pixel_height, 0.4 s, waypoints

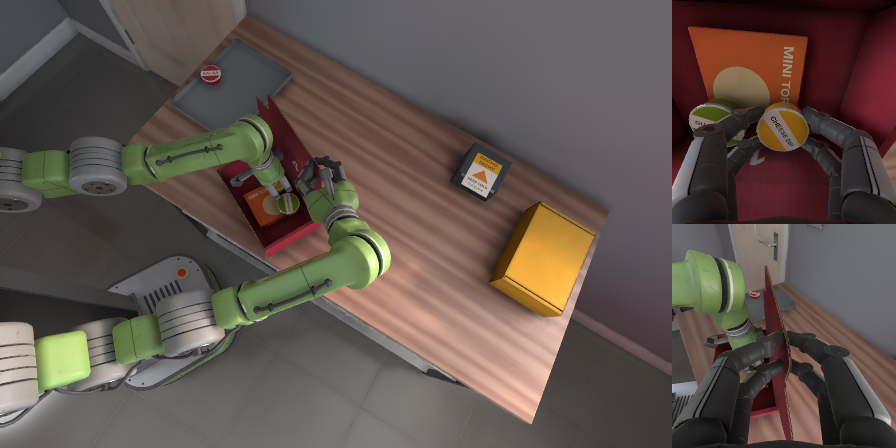R 7 666 328, -27 49 83, 92 -11 36, 0, tips 18 -6 145, 18 7 146, -18 7 146, -18 -6 145. L -103 901 408, 11 99 8, -55 0 83, 38, tips 19 26 146, 18 -29 146, -18 -27 146, -18 25 146. Base. Camera 947, 7 95 31, 100 -7 0

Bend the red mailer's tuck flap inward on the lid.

R316170281500500500500t500523486i500464474m500466476r500534477 L274181043500500500485t500491497i500513497m501513496r500489497 B500500500
